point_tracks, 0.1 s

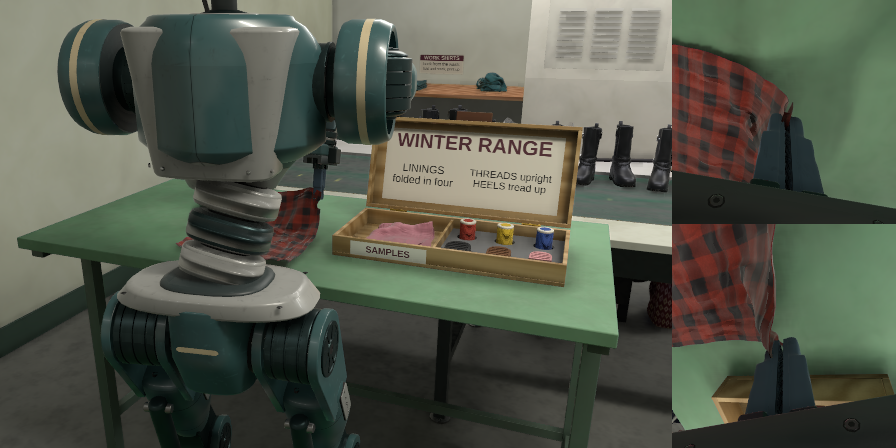R -43 -72 1494, -7 99 7, 34 -4 94, 2. L -270 -100 1580, -9 99 7, 36 -3 93, 2. Base. Camera 493, 0 -95 -31
0: (321.0, 143.9, 1.485)
1: (315.7, 193.5, 1.484)
2: (319.0, 193.5, 1.505)
10: (233.8, 137.2, 1.572)
11: (232.2, 184.2, 1.591)
12: (227.8, 184.0, 1.570)
base: (0.000, 0.000, 0.000)

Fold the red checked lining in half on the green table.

0: (317.5, 142.4, 1.464)
1: (312.0, 192.7, 1.462)
2: (315.1, 192.8, 1.481)
10: (228.9, 135.3, 1.551)
11: (227.2, 183.0, 1.568)
12: (223.0, 182.7, 1.549)
